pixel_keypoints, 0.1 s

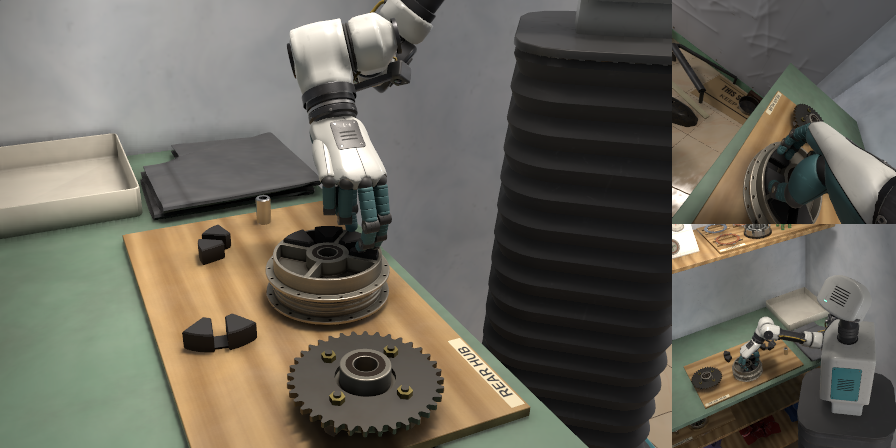R 29 8 849, -1 90 44, 36 41 -84, 38, tips 15 20 125, 24 73 125, 6 74 125, -10 40 66, -21 39 59. Base. Camera 471, 0 -90 -44

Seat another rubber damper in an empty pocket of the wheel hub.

R523381508512501512533536502t500495500i500510501m500507500r500500500l500500499 B500500500
